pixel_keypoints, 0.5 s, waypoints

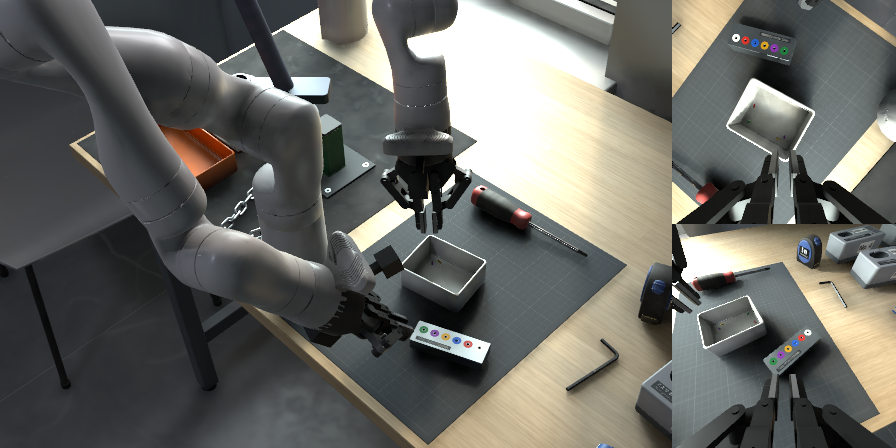R 75 131 1137, 66 30 69, 39 65 -65, 11. L 133 -12 1257, 12 83 54, -98 0 22, 11. Camera 981, -8 -70 -71

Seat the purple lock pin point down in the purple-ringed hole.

R456618511530633494536661493 L593421479583512497603519495
